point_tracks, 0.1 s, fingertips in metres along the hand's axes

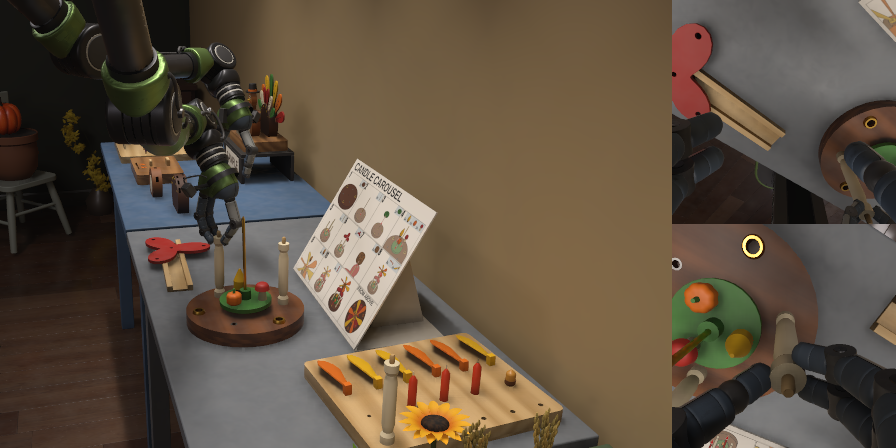R -235 27 1544, -3 94 33, -80 -22 56, 12, tips 0 -15 143, 12 13 145, -12 15 145. L -236 -127 1723, -9 97 20, 79 19 -58, 75, tips 0 47 145, 12 -46 147, -12 -45 147. Base. Camera 685, 3 -95 -32
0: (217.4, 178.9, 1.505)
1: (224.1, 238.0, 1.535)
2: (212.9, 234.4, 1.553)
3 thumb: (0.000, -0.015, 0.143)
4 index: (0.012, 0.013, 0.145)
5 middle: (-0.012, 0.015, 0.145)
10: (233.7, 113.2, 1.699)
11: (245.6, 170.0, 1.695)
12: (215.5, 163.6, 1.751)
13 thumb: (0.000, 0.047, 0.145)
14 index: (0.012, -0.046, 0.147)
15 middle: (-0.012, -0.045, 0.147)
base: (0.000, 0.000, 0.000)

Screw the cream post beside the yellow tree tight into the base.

0: (217.6, 178.6, 1.506)
1: (223.4, 238.3, 1.533)
2: (213.2, 233.9, 1.556)
3 thumb: (0.000, -0.016, 0.143)
4 index: (0.012, 0.015, 0.145)
5 middle: (-0.012, 0.017, 0.145)
10: (233.7, 113.2, 1.699)
11: (245.7, 170.0, 1.695)
12: (215.5, 163.6, 1.751)
